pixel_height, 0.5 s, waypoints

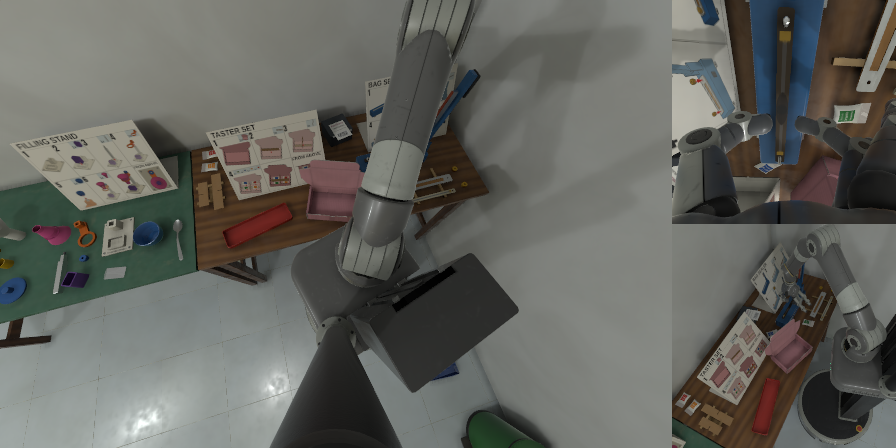R 244 809 663, 0 100 0, 27 0 -96, 26, tips 0 -26 158, 30 124 157, 0 23 160, -30 120 161. Camera 912, 0 93 36, 100 0 0

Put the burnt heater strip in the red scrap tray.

R388154074500500500501t500499500i500501500m500500500r500504496
